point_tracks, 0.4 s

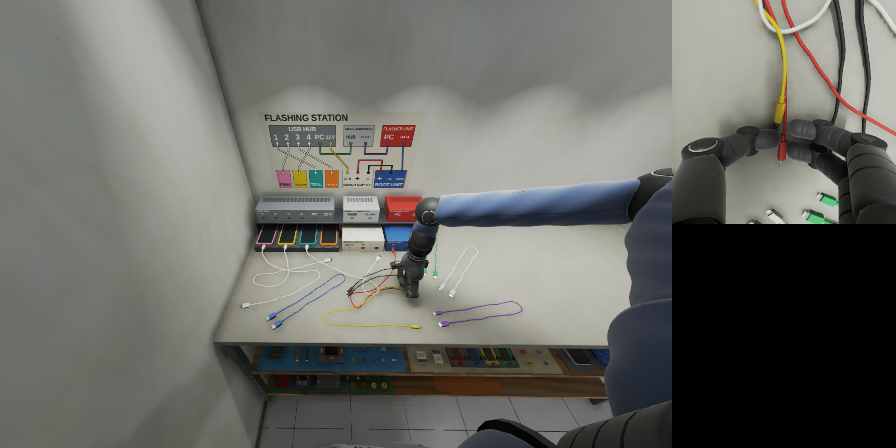R 274 248 878, 1 77 64, -4 -64 77, 7, tips 0 -15 158, 15 15 160, -15 14 160. Base. Camera 761, 0 -76 -65
0: (411.6, 266.6, 0.801)
1: (406.0, 289.2, 0.868)
2: (404.1, 283.2, 0.888)
3: (0.000, -0.015, 0.158)
4: (0.015, 0.015, 0.160)
5: (-0.015, 0.014, 0.160)
base: (0.000, 0.000, 0.000)

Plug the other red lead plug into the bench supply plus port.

0: (411.5, 266.6, 0.801)
1: (405.8, 288.7, 0.869)
2: (404.2, 283.7, 0.887)
3: (0.000, -0.016, 0.159)
4: (0.015, 0.008, 0.161)
5: (-0.015, 0.013, 0.160)
